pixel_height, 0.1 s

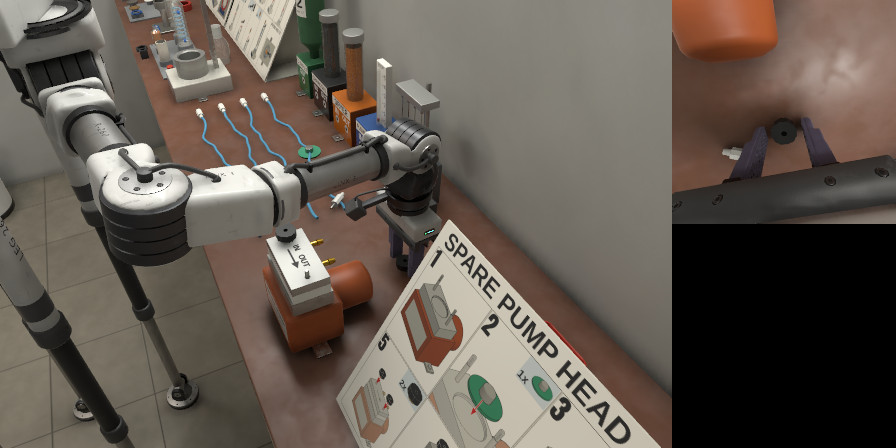R 81 643 639, -1 100 1, -47 -1 88, 42. Base. Camera 662, -4 66 75, 100 5 0

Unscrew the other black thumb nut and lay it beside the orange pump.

R403249042500531500500 B500500500
